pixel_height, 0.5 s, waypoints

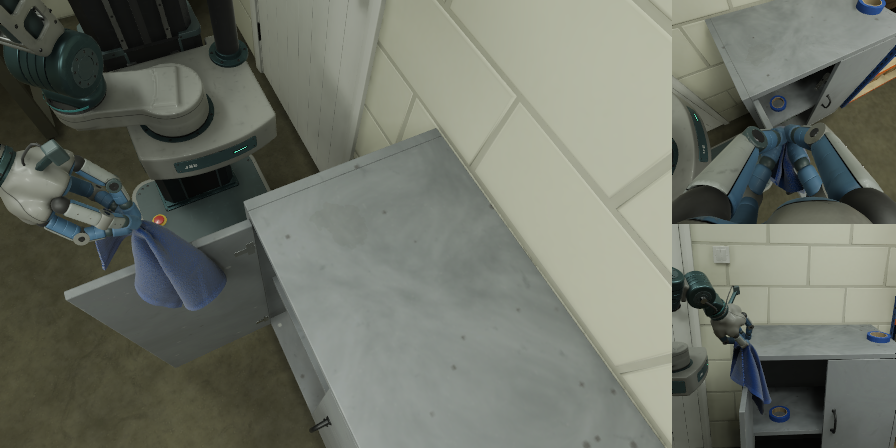R -262 623 303, 71 70 -3, -52 50 -69, 2, tips 0 -5 159, 11 0 160, 0 16 157, -14 0 157. Camera 767, 8 90 44, 100 -9 0

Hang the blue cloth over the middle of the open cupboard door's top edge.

R127203087500499502498t500527481i460500470m500465476r534500476
